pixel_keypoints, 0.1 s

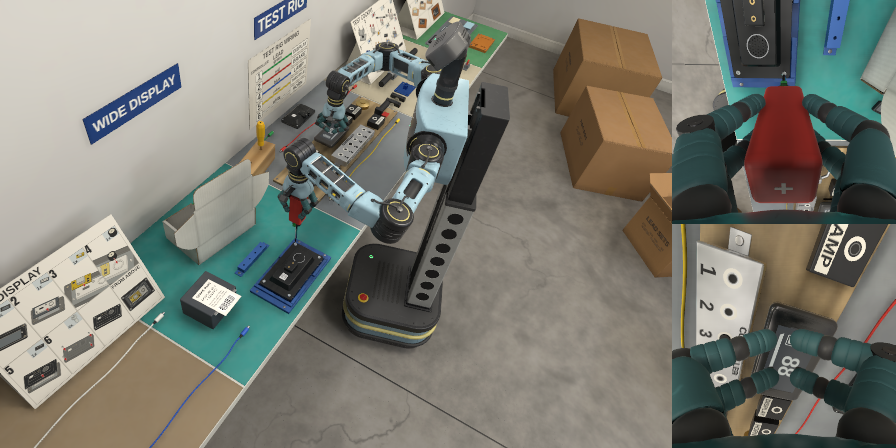R -18 -363 1940, -11 66 74, -97 -22 5, 9, tips 19 -13 109, 19 12 109, -19 13 109, -19 -12 109. L -117 -47 1495, -9 64 76, -86 -43 26, 30, tips 19 23 129, 19 -24 130, -19 -25 131, -19 26 131. Base. Camera 1299, 11 -66 -74

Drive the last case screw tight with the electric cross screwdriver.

R498323500497361500492360500t500500500i500500500m500500500r500500500 L462436506456475504466481507t499477491i501538479m501541478r501459478 B500500500
